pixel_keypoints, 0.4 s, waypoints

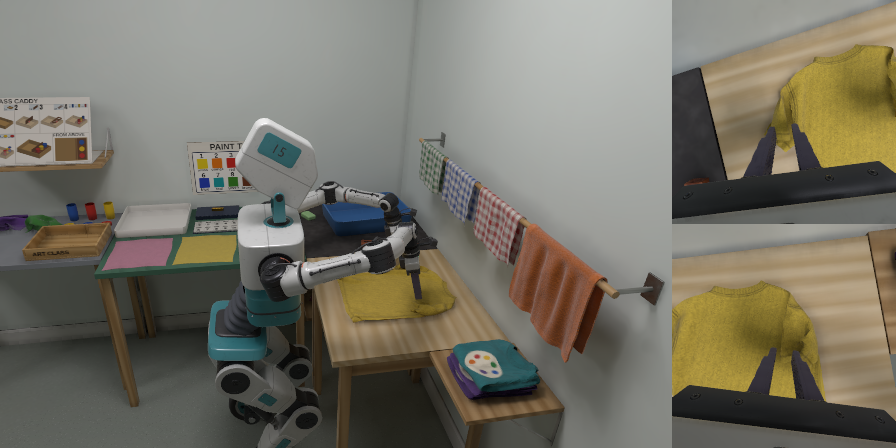R 303 254 1702, 22 89 40, -12 43 -89, 28. L 282 138 1920, 29 86 43, 1 44 -90, 29. Base. Camera 1024, 2 -90 -44

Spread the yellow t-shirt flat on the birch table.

R575563502579599502580610502 L559514502566553505565547499 B500500500
